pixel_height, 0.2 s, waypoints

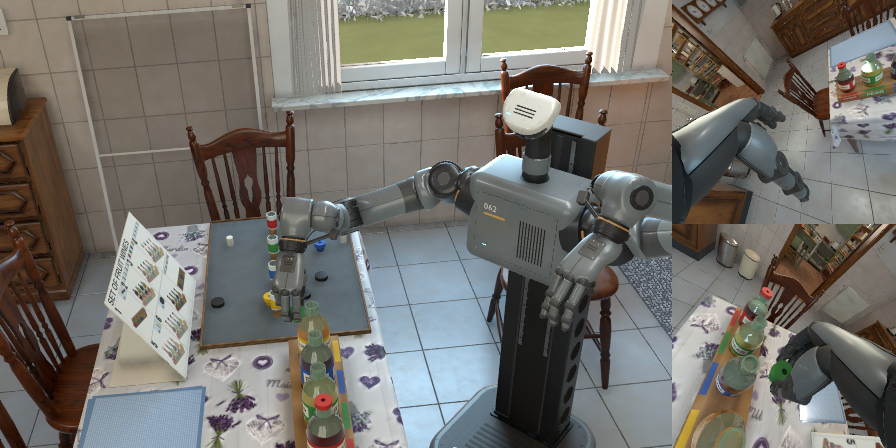R -135 1062 1339, 0 100 1, -23 1 -97, 27, tips 16 23 123, 25 66 125, 6 66 125, -14 43 56. L 392 862 1085, -1 100 -1, 78 1 62, 96, tips 17 13 122, 29 -106 123, 6 -107 125, -18 -107 121. Base. Camera 1321, -2 53 85, 100 4 0

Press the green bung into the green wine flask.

R306327258499505500485t503526493i499487496m500486495r500500500 L570301459500500500500 B500500500
